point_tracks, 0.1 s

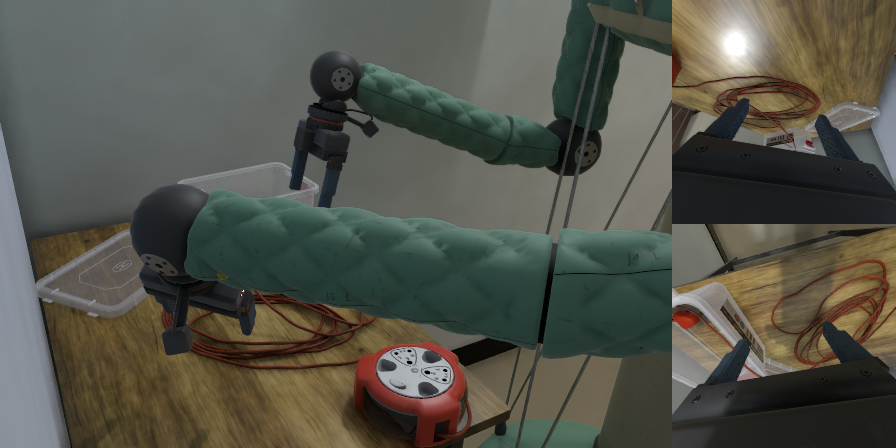R -47 -56 1087, -23 93 28, 49 36 -79, 103. L -160 113 761, -4 51 86, -96 -25 11, 93. Camera 1326, 3 -90 -44
0: (323.5, 126.3, 1.053)
1: (293.7, 181.4, 1.135)
2: (325.2, 203.0, 1.038)
10: (192.3, 269.8, 0.658)
11: (166.0, 300.9, 0.767)
12: (250.4, 324.6, 0.755)

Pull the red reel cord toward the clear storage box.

0: (325.3, 150.2, 1.030)
1: (309.0, 206.8, 1.124)
2: (316.4, 228.4, 1.002)
10: (184.8, 279.6, 0.697)
11: (174.7, 319.8, 0.802)
12: (240.2, 336.9, 0.782)
